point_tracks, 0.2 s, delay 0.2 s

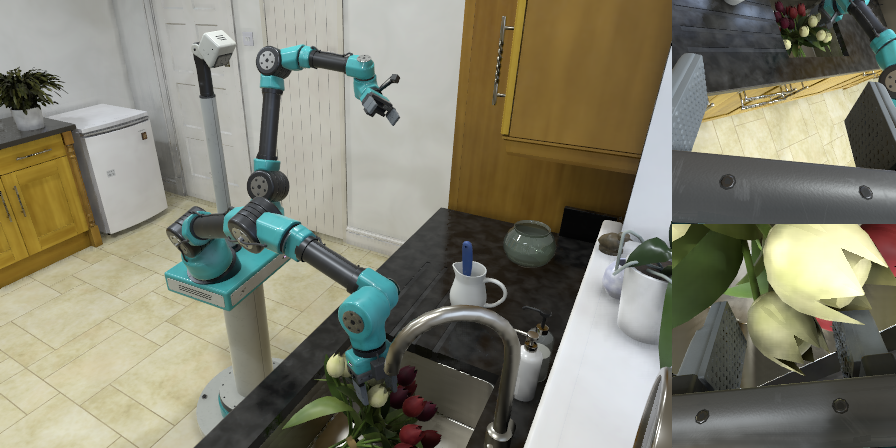R 87 354 1046, 17 93 32, 90 -28 33, 59. L 159 -368 1630, 28 67 -68, -78 -25 -57, 94. Camera 1748, -3 -89 -46
0: (367.4, 340.5, 1.008)
1: (359.3, 395.6, 1.033)
2: (391.5, 381.4, 1.059)
10: (370.7, 94.9, 1.712)
11: (370.1, 105.9, 1.597)
12: (394.8, 119.1, 1.662)

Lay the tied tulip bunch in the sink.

0: (363.6, 321.0, 0.995)
1: (356.4, 377.1, 1.021)
2: (389.3, 362.8, 1.046)
10: (374.2, 103.5, 1.698)
11: (373.9, 114.6, 1.582)
12: (399.5, 126.7, 1.645)
